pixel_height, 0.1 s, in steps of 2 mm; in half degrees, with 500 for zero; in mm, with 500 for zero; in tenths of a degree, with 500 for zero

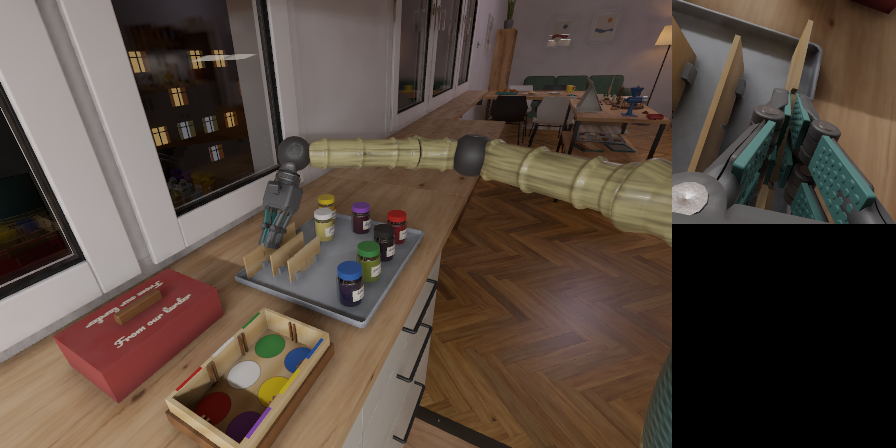R -183 404 697, -29 81 -51, -87 0 50, 3. Base. Camera 1363, -2 46 89, 100 4 0

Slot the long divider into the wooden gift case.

R268233490500500500497 B500500500
